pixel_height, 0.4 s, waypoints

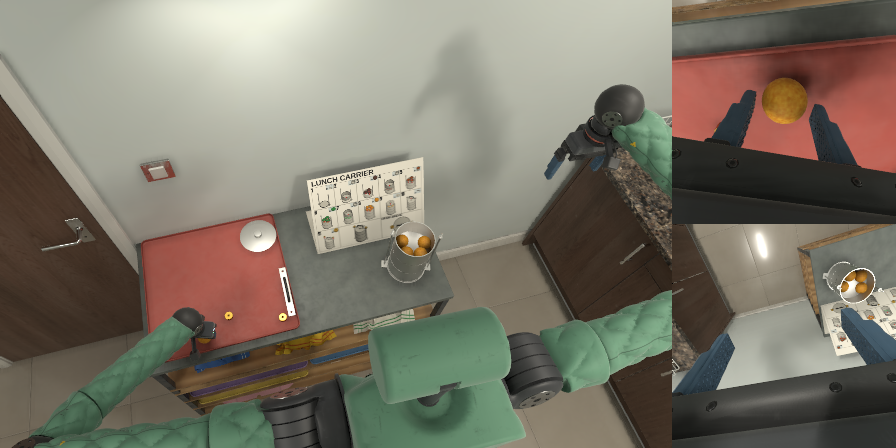R 591 916 699, 0 100 0, -97 0 -23, 110. L -386 1569 493, 1 99 15, -100 0 6, 56. Base. Camera 1611, 3 86 51, 100 -3 0

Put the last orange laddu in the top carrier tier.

R572168695500500500500 L203334043500500500483 B500500500
